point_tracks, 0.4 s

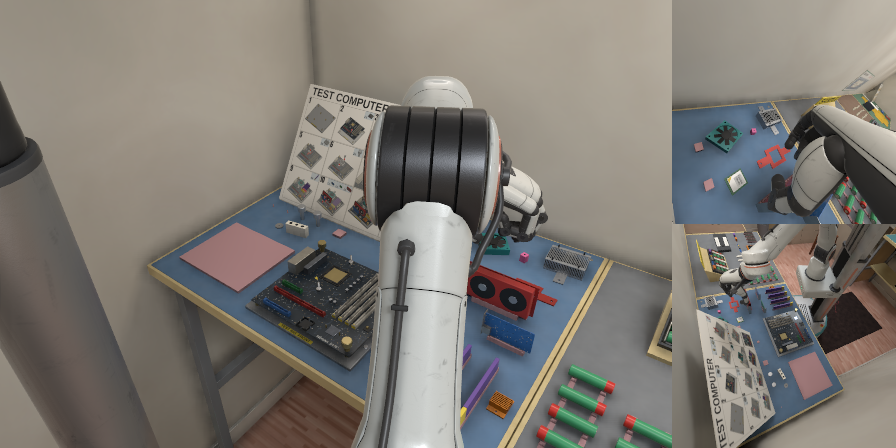R 303 31 937, 4 83 56, 100 0 -7, 32, tips 22 29 161, 23 102 160, 9 62 105, -14 57 94, -31 55 85. Base. Camera 667, -4 -83 -56
0: (505.7, 183.7, 0.870)
1: (482.0, 239.4, 0.939)
2: (510.1, 239.5, 0.935)
3: (0.022, 0.029, 0.161)
4: (0.023, 0.102, 0.160)
5: (0.009, 0.062, 0.105)
6: (-0.014, 0.057, 0.094)
7: (-0.031, 0.055, 0.085)
base: (0.000, 0.000, 0.000)

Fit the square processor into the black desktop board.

0: (490.1, 193.4, 0.901)
1: (469.3, 247.7, 0.967)
2: (493.4, 245.2, 0.971)
3: (0.025, 0.032, 0.155)
4: (0.023, 0.101, 0.156)
7: (-0.030, 0.055, 0.085)
